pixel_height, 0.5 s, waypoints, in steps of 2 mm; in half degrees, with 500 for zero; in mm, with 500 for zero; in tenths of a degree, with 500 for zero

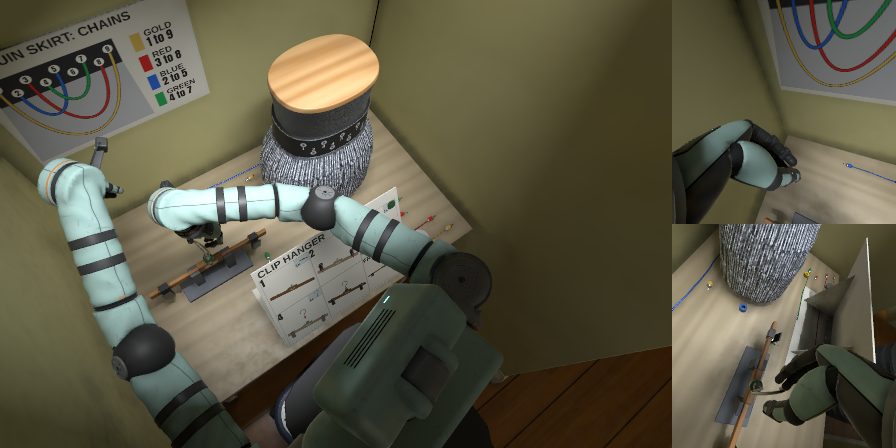R -239 949 373, -43 90 -7, 88 44 15, 24, tips 13 21 105, 17 57 105, 4 58 106. L -382 793 415, 38 85 37, 93 -36 -12, 2, tips 13 -32 105, 18 -46 105, 4 -47 105. Base. Camera 1890, 8 91 41, 100 -9 0

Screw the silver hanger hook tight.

R201245455500566500501t500500500i500500500m500500500 L113190548500500500501t500500500i500500500m500500500 B500500500
